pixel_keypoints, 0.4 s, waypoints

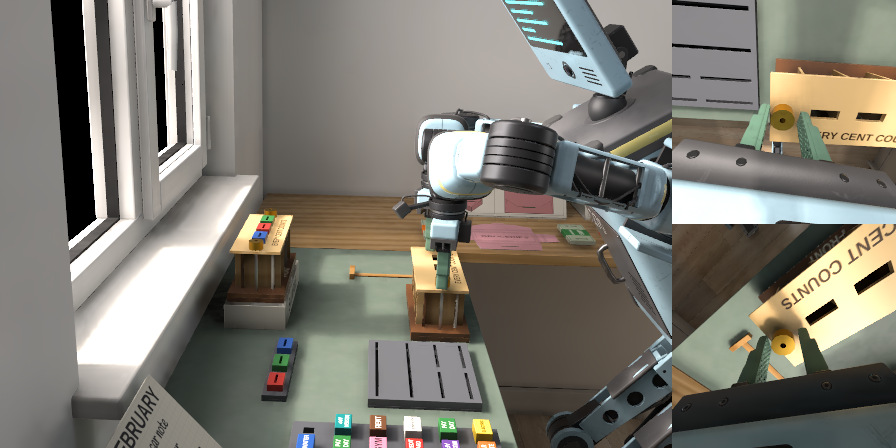R 210 39 1720, -2 96 28, -44 24 -86, 36. L 199 102 1504, -2 96 28, 21 -27 94, 36. Base. Camera 634, 2 -96 -28

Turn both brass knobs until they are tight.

R600444500590520500603531500 L609487500595574497616586503 B500500500
